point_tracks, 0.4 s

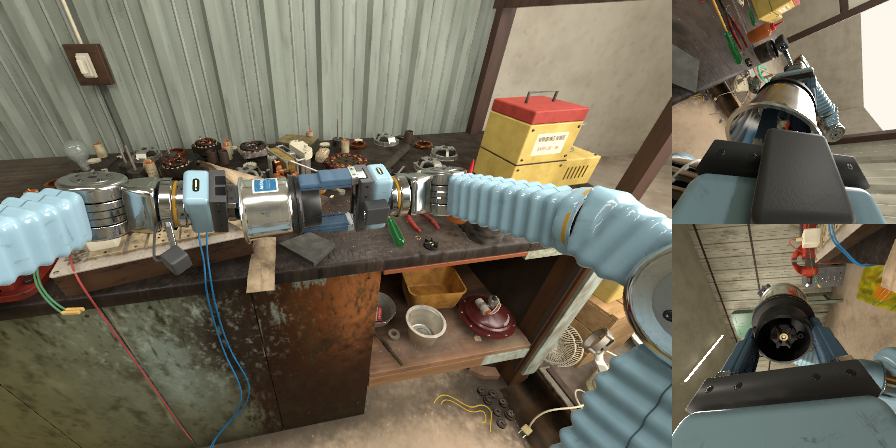R -43 -29 441, -98 12 -17, -3 75 67, 70. L -85 -32 437, 94 -4 33, 28 -42 -86, 21. Camera 416, 0 -82 -57
0: (382.1, 195.7, 0.462)
1: (305.8, 178.5, 0.412)
2: (307.9, 225.5, 0.471)
10: (189.6, 202.9, 0.398)
11: (279.7, 194.8, 0.420)
12: (276.6, 208.0, 0.455)

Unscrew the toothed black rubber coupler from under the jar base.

0: (382.0, 194.5, 0.462)
1: (305.6, 179.3, 0.416)
2: (307.4, 221.4, 0.469)
10: (204.3, 201.3, 0.399)
11: (293.3, 195.5, 0.423)
12: (289.2, 207.7, 0.455)
